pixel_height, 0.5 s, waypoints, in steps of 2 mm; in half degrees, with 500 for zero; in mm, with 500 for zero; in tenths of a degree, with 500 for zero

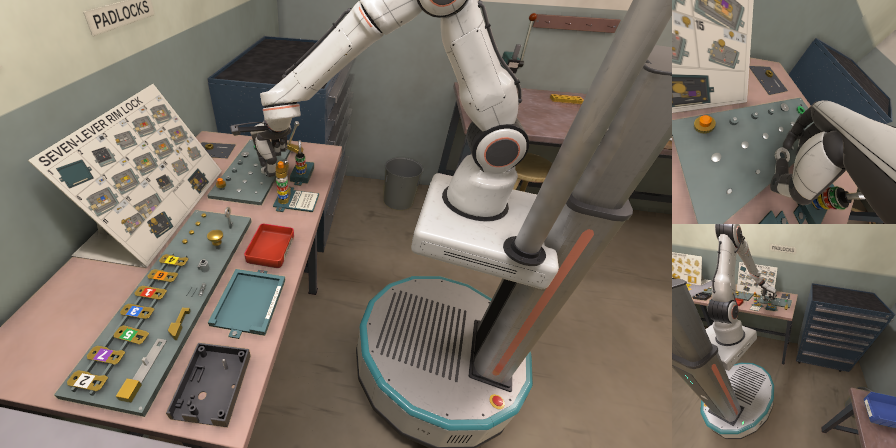R -195 594 941, 0 100 0, -40 0 92, 9, tips 24 45 155, 25 89 157, 9 62 95, -14 59 85, -30 57 77. Base. Camera 1443, 2 65 76, 100 -3 0

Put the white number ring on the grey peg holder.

R266174418500500500496t500503499i500497499m500500499r500500500l501500500
